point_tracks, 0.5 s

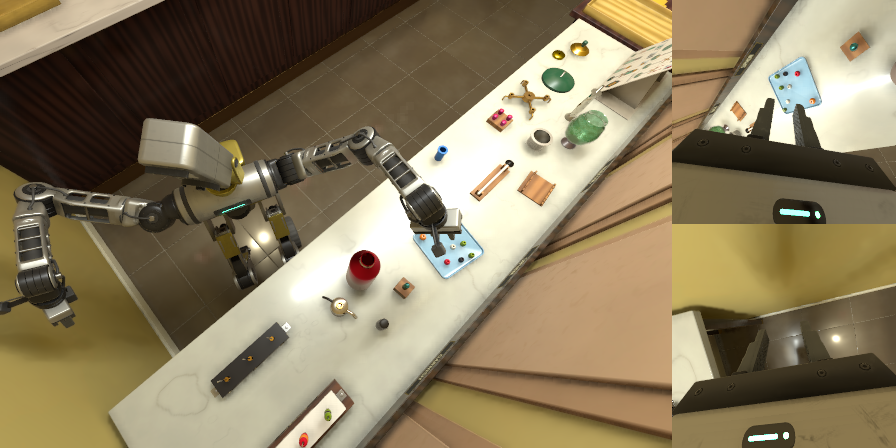R -759 256 877, -34 59 73, -67 -70 26, 45. L 286 30 829, 48 36 80, -86 2 51, 27. Base. Camera 1905, 4 -38 -92
0: (49.2, 296.5, 0.789)
1: (68.6, 323.8, 0.868)
2: (58.3, 305.7, 0.885)
10: (432.6, 217.2, 0.733)
11: (434.2, 234.2, 0.841)
12: (452.8, 234.2, 0.816)
base: (0.000, 0.000, 0.000)

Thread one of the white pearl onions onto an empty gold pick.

0: (49.3, 296.5, 0.789)
1: (68.7, 323.8, 0.868)
2: (58.3, 305.7, 0.885)
10: (438.0, 217.5, 0.801)
11: (442.5, 236.2, 0.902)
12: (458.9, 230.4, 0.882)
